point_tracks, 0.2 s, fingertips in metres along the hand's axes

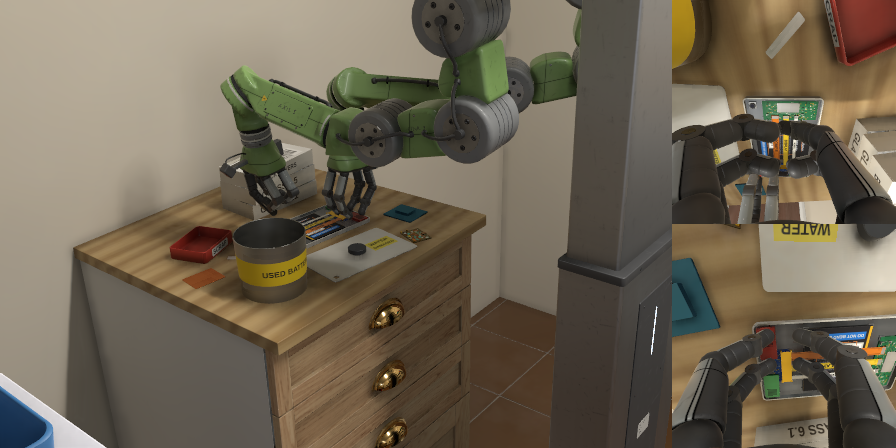R 29 -32 1755, 1 93 38, -77 25 -59, 18, tips 18 -17 147, 18 17 146, -18 17 147, -18 -17 147. L -125 -29 1666, 16 86 49, -64 -29 72, 0, tips 0 0 147, 18 -11 108, -18 -11 108, -18 11 108. Base. Camera 1628, -6 -91 -41
0: (348.7, 153.1, 1.710)
1: (355.5, 205.7, 1.767)
2: (341.7, 210.0, 1.744)
3 thumb: (0.018, -0.017, 0.147)
4 index: (0.018, 0.017, 0.146)
5 middle: (-0.018, 0.017, 0.147)
6 ring: (-0.018, -0.017, 0.147)
10: (259.6, 154.4, 1.608)
11: (269.1, 207.2, 1.673)
12: (275.0, 209.9, 1.659)
13 thumb: (0.000, 0.000, 0.147)
14 index: (0.018, -0.011, 0.108)
15 middle: (-0.018, -0.011, 0.108)
16 ring: (-0.018, 0.011, 0.108)
base: (0.000, 0.000, 0.000)

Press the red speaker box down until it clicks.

0: (348.9, 154.3, 1.714)
1: (355.4, 206.9, 1.770)
2: (341.9, 211.3, 1.746)
3 thumb: (0.018, -0.018, 0.146)
4 index: (0.018, 0.018, 0.147)
10: (259.7, 154.4, 1.608)
11: (269.2, 207.2, 1.673)
12: (275.0, 209.9, 1.659)
14 index: (0.018, -0.012, 0.109)
15 middle: (-0.018, -0.011, 0.109)
